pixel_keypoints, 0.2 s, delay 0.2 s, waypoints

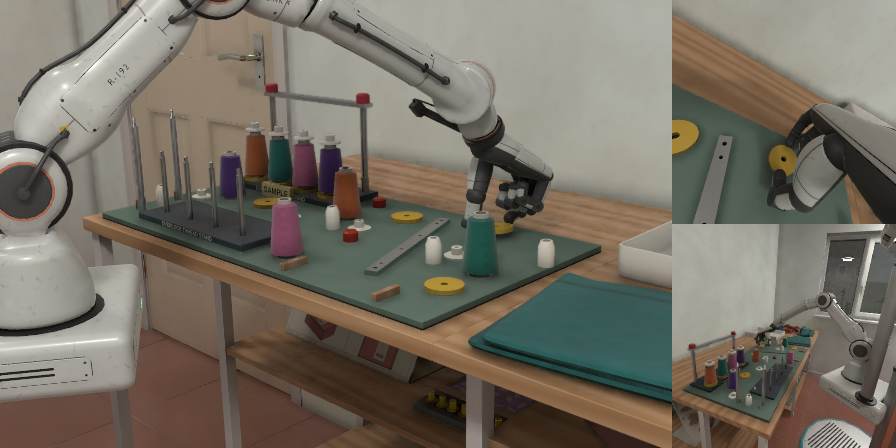R 271 8 1532, -5 93 37, 79 -19 58, 29, tips 23 32 156, 24 100 157, 9 64 91, -14 60 82, -31 59 74. Base. Camera 466, -3 -96 -28

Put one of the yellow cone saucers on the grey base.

R663389496649493499663487493t500509497i501491497m500500498r500501499l500500499 B500500500
